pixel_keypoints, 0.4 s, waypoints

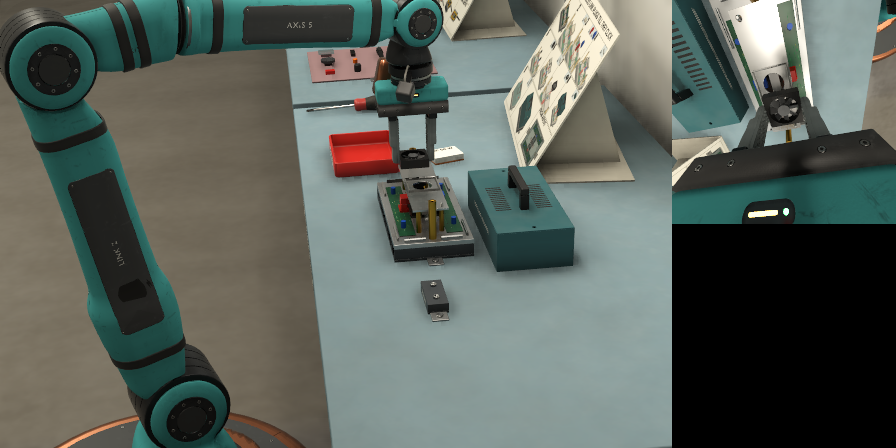R 125 -114 1752, 6 90 43, -100 8 -4, 45. Base. Camera 782, -5 -90 -43

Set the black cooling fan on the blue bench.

R528270574547367572516371572 B500500500
